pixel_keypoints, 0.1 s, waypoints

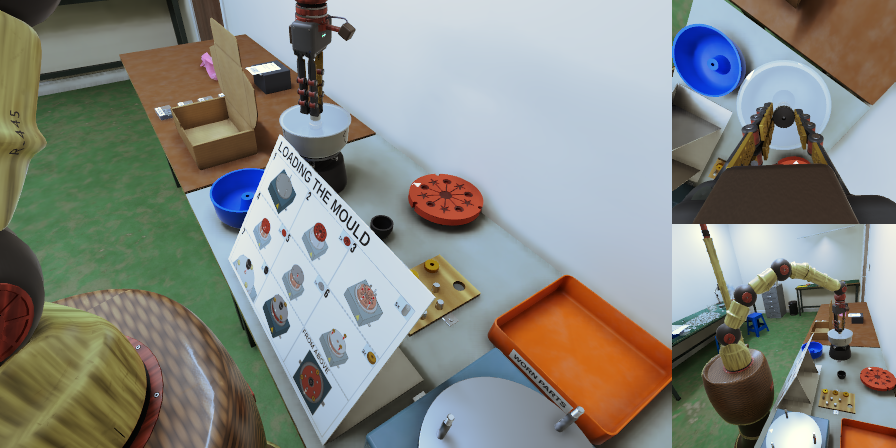R -51 -286 867, -1 72 69, 41 -63 66, 34. Base. Camera 613, 1 -73 -69

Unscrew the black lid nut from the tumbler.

R477237501478320512478315488 B500500500
